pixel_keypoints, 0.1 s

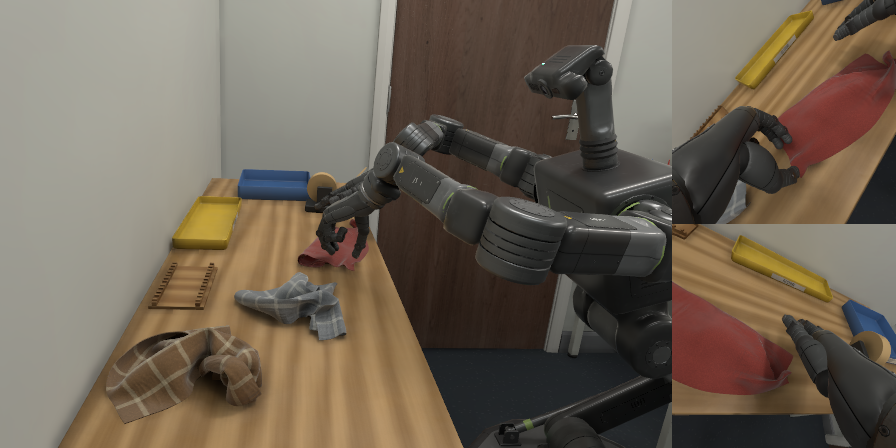R 52 -8 1281, -10 98 19, -96 -15 25, 30, tips 57 104 74, 27 144 97, 4 153 102, -18 145 98, -40 123 85. L 17 50 1085, -3 91 41, 91 19 -36, 32, tips 15 -23 125, 24 -70 126, 6 -71 125, -10 -40 66, -21 -39 59. Base. Camera 1231, 6 -95 -32

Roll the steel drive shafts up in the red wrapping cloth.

R526419500530496501512491499t497501500i500499500m500500500r500500500l500500500 L517448493524537492499526495t500500500i500500500m500500500r500500500l500500500 B500500500
